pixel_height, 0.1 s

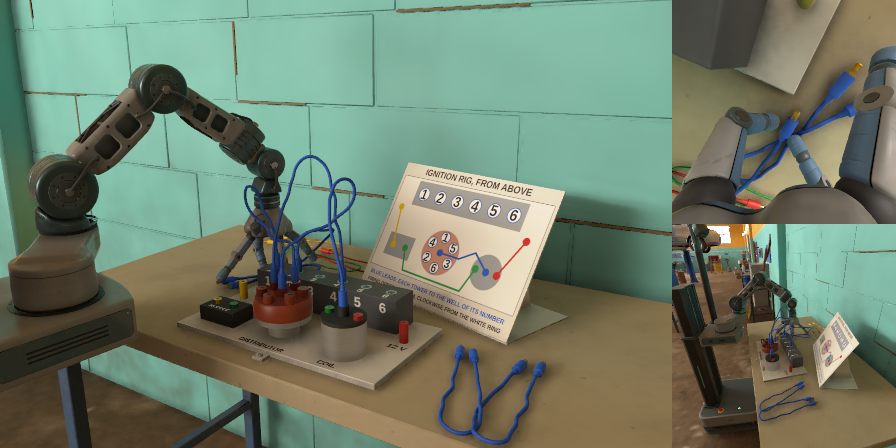R -166 519 1452, -1 100 0, -57 0 82, 23, tips 0 -22 157, 124 0 138, 0 20 156, -120 0 140. Base. Camera 529, -1 27 96, 100 2 0

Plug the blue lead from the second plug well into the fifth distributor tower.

R270272008499500500503t500499500m500502501r499500500 B500500500
